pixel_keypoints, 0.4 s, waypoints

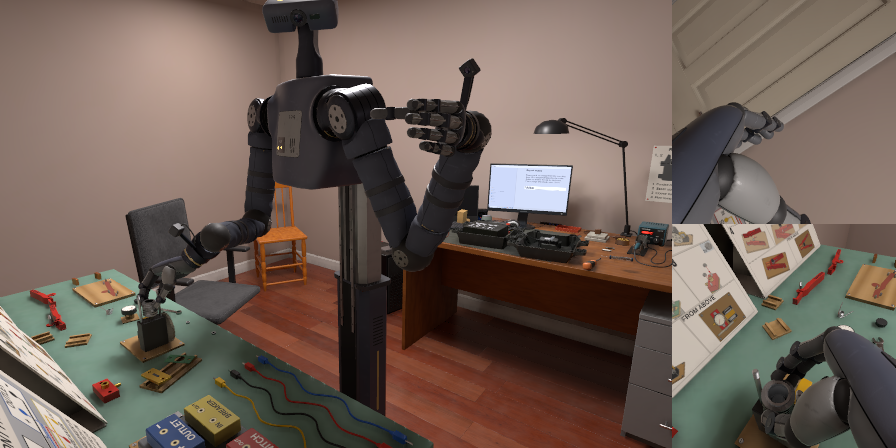R -452 192 1012, -29 91 -31, -86 -10 50, 27, tips 16 24 125, 24 66 125, 7 67 125, -10 43 56, -22 42 51. L 82 -154 572, -95 1 -31, -30 -20 93, 96, tips 15 12 123, 21 -106 124, 4 -106 125, -13 -107 122, -28 -104 102. Base. Camera 1383, -2 -97 -23

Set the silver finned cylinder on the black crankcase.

R336553503320623506312619499t501515497i499493498m500492497r500500500l501500500 L632341500 B500500500
